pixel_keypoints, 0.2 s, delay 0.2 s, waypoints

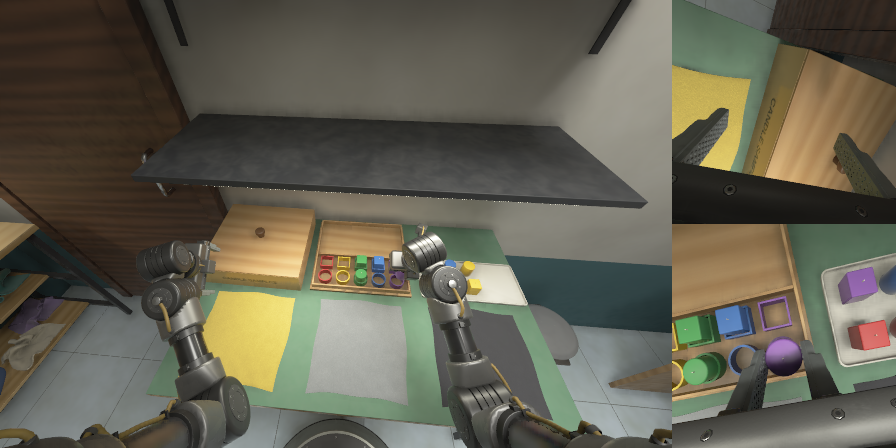R 203 133 756, 4 34 94, 100 6 -6, 35. L -355 133 725, 0 27 96, 0 -96 27, 110. Base. Head 0 46. Camera 1515, 0 -70 -72

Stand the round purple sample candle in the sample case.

R572559524555570520569571521 L353560500379534500373602501 B500500500 E500500
